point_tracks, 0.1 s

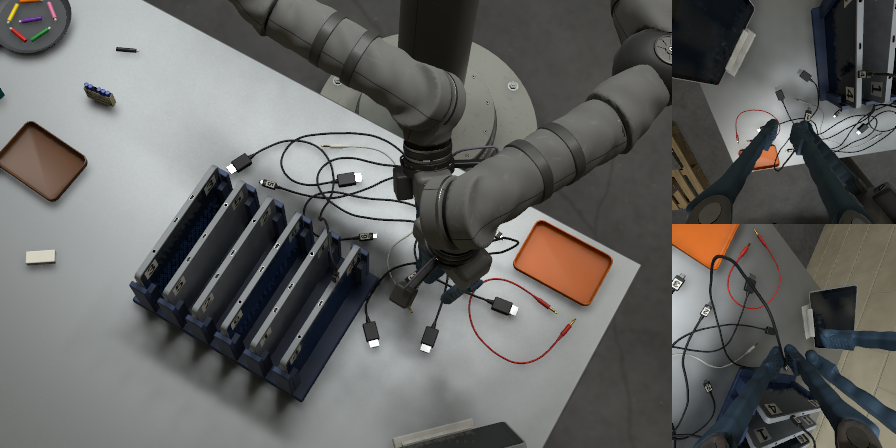R 130 58 1534, 6 87 49, 13 48 -87, 3. L 144 78 1481, 2 36 93, -62 -73 30, 20. Camera 2444, -2 -36 -93
0: (427.5, 188.1, 1.475)
1: (427.3, 260.7, 1.544)
2: (430.7, 269.2, 1.524)
10: (449.6, 250.6, 1.370)
11: (433.0, 270.2, 1.487)
12: (452.4, 292.5, 1.475)

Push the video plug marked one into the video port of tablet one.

0: (398.2, 190.6, 1.449)
1: (405.4, 266.9, 1.511)
2: (403.4, 274.2, 1.494)
10: (482.7, 253.0, 1.378)
11: (463.7, 271.9, 1.496)
12: (483.2, 294.1, 1.484)
